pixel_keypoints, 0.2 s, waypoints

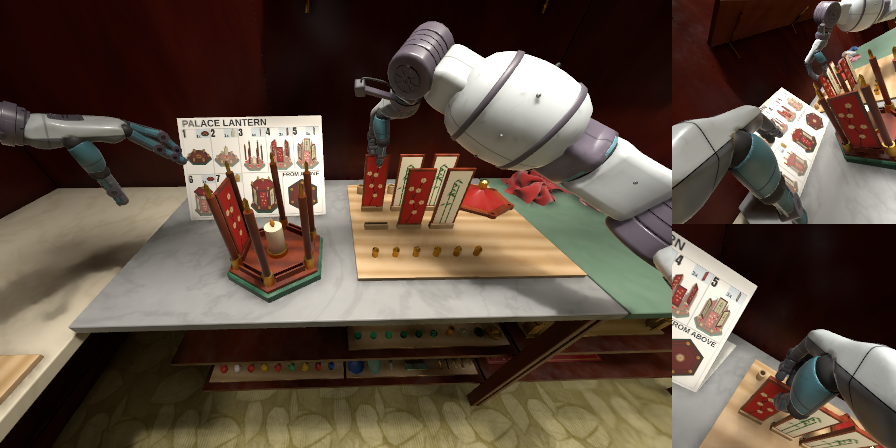R 115 -187 612, -1 73 68, -2 -68 73, 19, tips 21 38 153, 34 77 155, 9 78 155. L -408 -104 492, 24 57 79, -65 70 -31, 119, tips 22 14 152, 30 -130 154, 6 -130 154. Base. Head -1 39. Camera 433, 0 -78 -63

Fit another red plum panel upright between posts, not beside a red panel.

R546344531540415533539407522t500503500i500498500m500497500 L255354501285459500342399501 B500500500
